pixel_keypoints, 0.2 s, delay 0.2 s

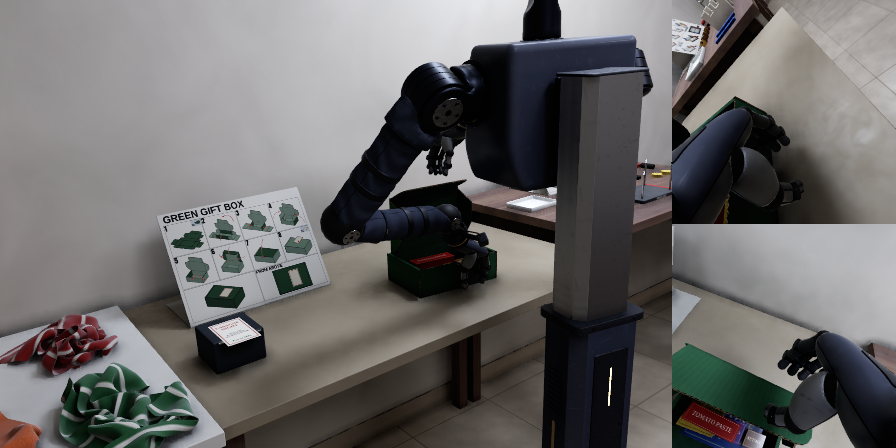R 291 -151 1711, -13 99 9, -42 -14 90, 46, tips 15 17 124, 21 77 125, 4 78 125, -13 78 122, -27 80 109. L 360 151 1594, 0 93 36, -79 22 -57, 45, tips 15 -17 124, 21 -77 125, 4 -77 125, -13 -77 122, -27 -80 109. Base. Camera 658, -7 -96 -28

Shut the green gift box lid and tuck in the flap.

R607364502609429500595426504t500500500i500501500m500500500r500500500l500500500 L639521500626590498644579501t500500500i500499500m500499500r500500500l500501500 B500500500
